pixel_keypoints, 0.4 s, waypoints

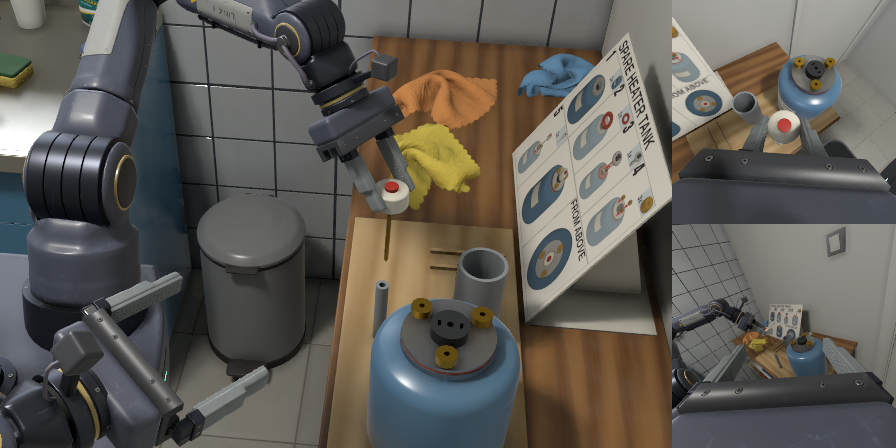R -109 94 799, 70 -35 63, 67 64 -39, 110. L 68 -39 1155, 45 88 16, -70 46 -55, 43. Base. Camera 1773, 2 -75 -66

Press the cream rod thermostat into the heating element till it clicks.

R255759499 L523349399579486419591445425 B500500500
